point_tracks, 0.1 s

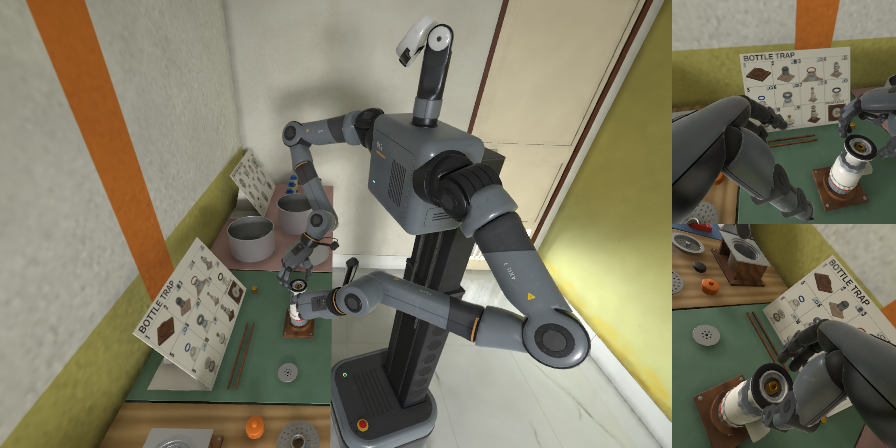R -129 192 1013, -1 85 53, -84 27 -46, 56, tips 16 10 123, 27 82 124, 6 83 125, -13 40 67. L -68 222 834, -10 38 92, 99 -5 13, 63, tips 16 7 123, 28 -101 125, 6 -44 75, -13 -40 66. Base. Camera 930, 4 -84 -54
0: (294.5, 251.6, 0.950)
1: (306.6, 276.2, 1.031)
2: (286.2, 284.4, 0.996)
3: (0.016, 0.010, 0.123)
4: (0.027, 0.082, 0.124)
5: (0.006, 0.083, 0.125)
6: (-0.013, 0.040, 0.067)
10: (311.6, 296.6, 0.724)
11: (325.1, 302.1, 0.840)
12: (295.1, 304.7, 0.829)
13: (0.016, 0.007, 0.123)
14: (0.028, -0.101, 0.125)
15: (0.006, -0.044, 0.075)
16: (-0.013, -0.040, 0.066)
base: (0.000, 0.000, 0.000)

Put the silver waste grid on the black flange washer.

3: (0.017, 0.010, 0.123)
10: (311.5, 296.5, 0.724)
11: (326.1, 302.0, 0.840)
12: (294.1, 304.8, 0.829)
13: (0.017, 0.012, 0.122)
14: (0.029, -0.105, 0.124)
16: (-0.013, -0.040, 0.067)
